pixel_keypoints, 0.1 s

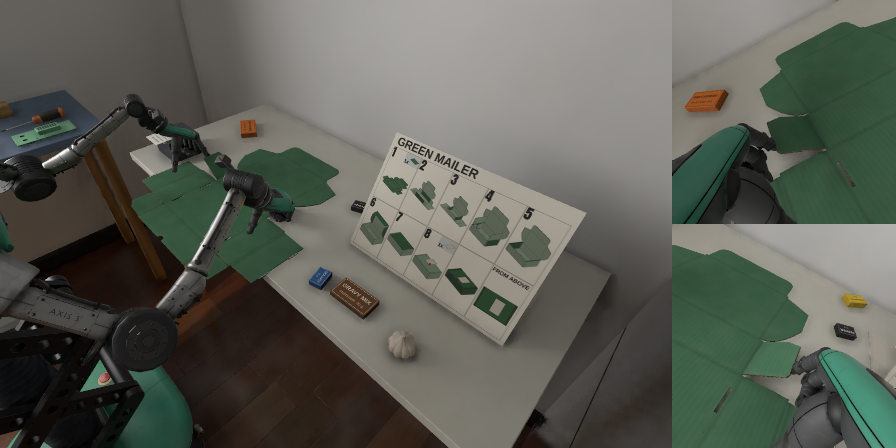R -172 -9 951, -25 64 73, 69 -41 60, 72, tips 15 -12 123, 13 106 123, 6 43 75, -10 40 67, -22 39 60. L -451 -192 1158, 10 88 46, -71 39 -59, 72, tips 15 12 123, 12 -106 123, 6 -43 75, -10 -40 66, -21 -39 60. Base. Camera 1477, 1 -75 -66

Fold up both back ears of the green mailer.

R424422516412490507438470503t500500500i503500500m500500500r499500500l500500500 L351352463348413483373402476t500500500i504500500m500500500r499500500l501500501 B500500500
